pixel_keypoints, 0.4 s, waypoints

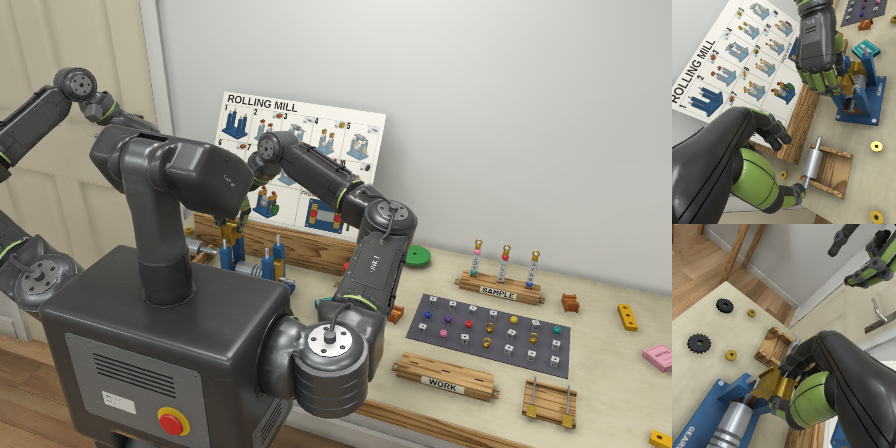R -225 3 1268, -5 86 51, -94 -21 27, 22, tips 15 29 124, 21 66 125, 4 66 125, -12 61 122, -27 63 109. L -406 -115 1264, -2 86 51, -91 20 -37, 50, tips 15 -14 124, 24 -79 125, 6 -79 126, -10 -40 66, -21 -39 60. Base. Camera 821, 2 -86 -51

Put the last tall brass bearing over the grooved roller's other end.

R393432502401508504390504501t501519494i500487496m500492497r500501500l500501500 L303339500292423499329415501t500500500i500500500m500500500r500500500l500500500 B500500500
